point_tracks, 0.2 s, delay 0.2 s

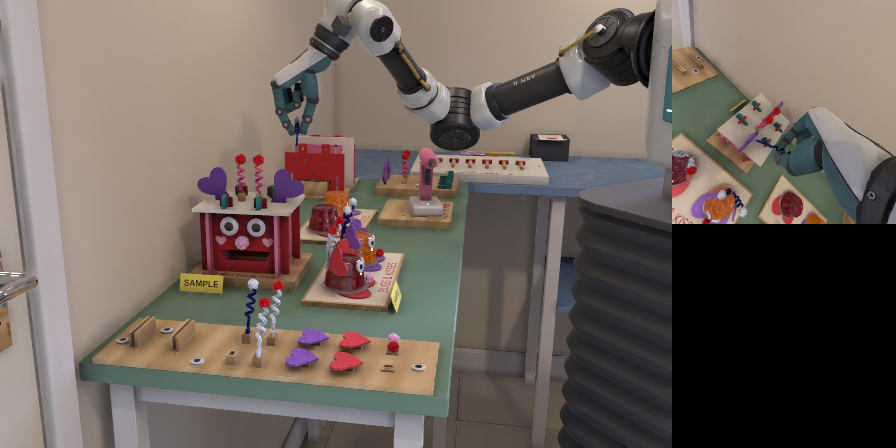R -69 -170 1267, 6 96 28, -100 6 0, 0, tips 15 37 124, 16 56 125, 7 45 62, -10 42 56, -22 42 51. Base. Camera 434, 0 -96 -27
0: (290.9, 56.4, 1.233)
1: (301.6, 126.1, 1.267)
2: (290.2, 126.7, 1.267)
3: (0.015, 0.037, 0.124)
4: (0.016, 0.056, 0.125)
5: (0.007, 0.045, 0.062)
6: (-0.010, 0.042, 0.056)
7: (-0.022, 0.042, 0.051)
base: (0.000, 0.000, 0.000)

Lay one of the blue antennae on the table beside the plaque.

0: (291.3, 56.3, 1.234)
1: (302.1, 125.9, 1.267)
2: (290.4, 126.6, 1.267)
3: (0.016, 0.047, 0.121)
4: (0.018, 0.046, 0.122)
base: (-0.048, -0.058, 0.001)
